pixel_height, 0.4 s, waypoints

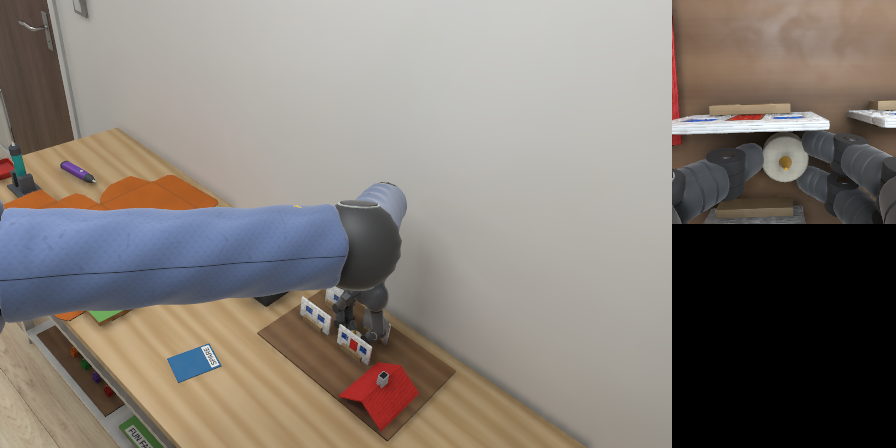R 142 989 934, -9 99 -8, -67 0 74, 25, tips 0 -26 176, 15 22 178, -15 21 178. Camera 1019, 6 58 81, 100 -10 0

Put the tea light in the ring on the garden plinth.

R356326051500500500485t500506498i500494498m500494499
